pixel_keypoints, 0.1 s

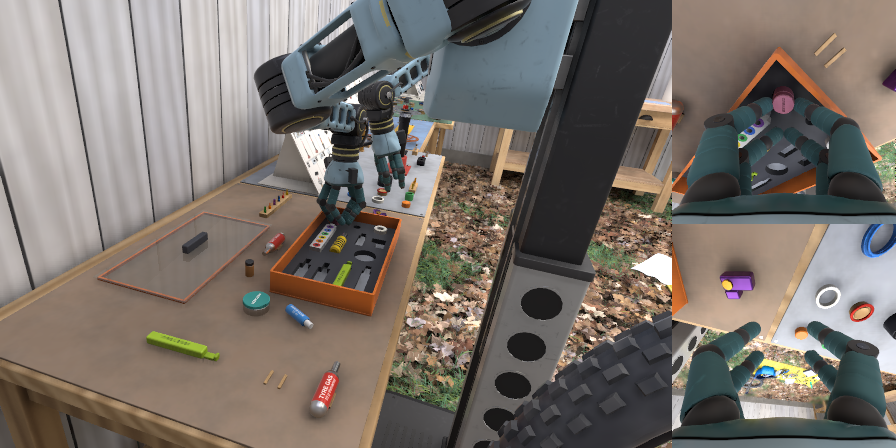R 145 -113 1073, 23 87 44, -10 -43 90, 48, tips 19 -32 131, 19 32 131, -19 32 131, -19 -32 131. L 12 -15 945, -6 94 33, 89 -10 44, 19, tips 18 17 131, 19 -18 131, -19 -8 129, -19 8 129. Base. Camera 422, 8 -90 -42

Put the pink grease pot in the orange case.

R546368500557441497551427503i500501500m500499500r500501500 L508412500513488501496490498t500503500i500497500m500496500r500504500 B500500500
